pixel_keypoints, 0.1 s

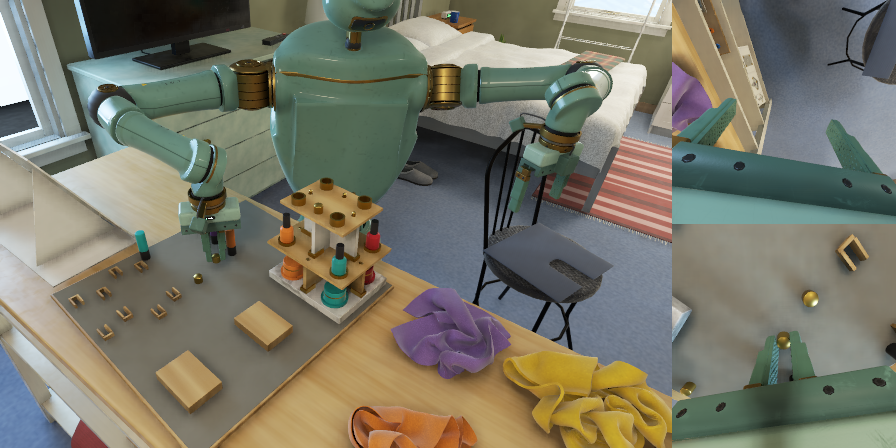R -248 62 909, -5 81 58, -96 12 -25, 16. L 407 -52 898, -5 81 58, 88 -24 41, 110. Camera 634, 5 -81 -58

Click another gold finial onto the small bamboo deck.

R374440469384516469375518473 L717379501719450500675470500
